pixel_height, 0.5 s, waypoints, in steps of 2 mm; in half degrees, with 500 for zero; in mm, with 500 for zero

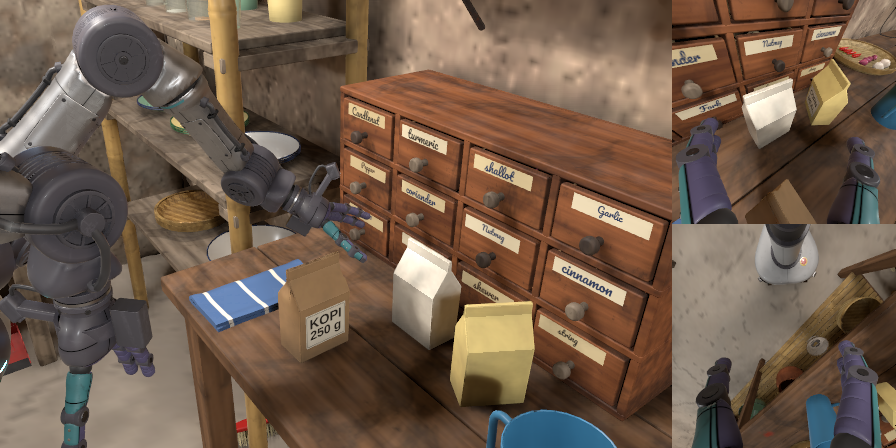R -171 338 343, 0 100 0, 17 0 99, 83, tips 0 -50 96, 8 49 97, -8 49 97. L 37 402 720, 86 51 -6, -5 -4 -100, 83, tips 0 57 92, 8 -56 93, -8 -56 93. Camera 1349, 0 47 88, 100 0 0

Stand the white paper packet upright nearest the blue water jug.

R109407506 L399260458504429500500i500500500m500500500
